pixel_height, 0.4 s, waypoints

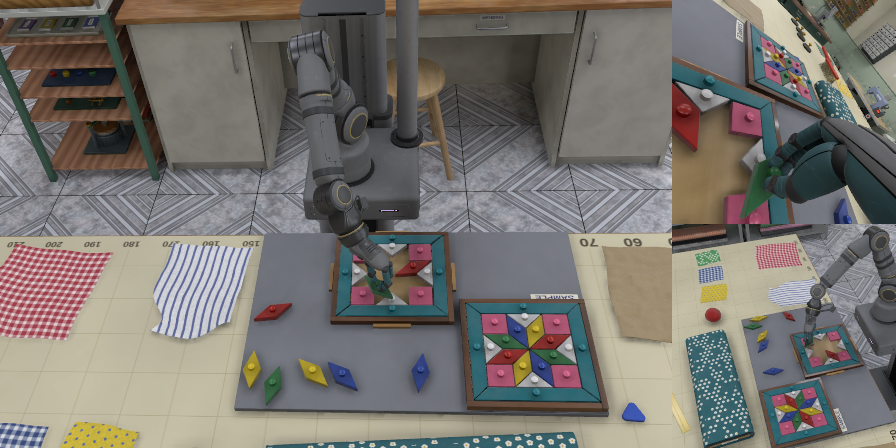R 9 1191 1008, -1 100 -1, 72 0 -69, 8, tips 12 29 105, 20 49 106, 5 50 105. Base. Camera 1270, -5 71 70, 100 7 0

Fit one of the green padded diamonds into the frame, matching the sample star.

R372257072501460500492t500504500i500498499m500499500 B500500500
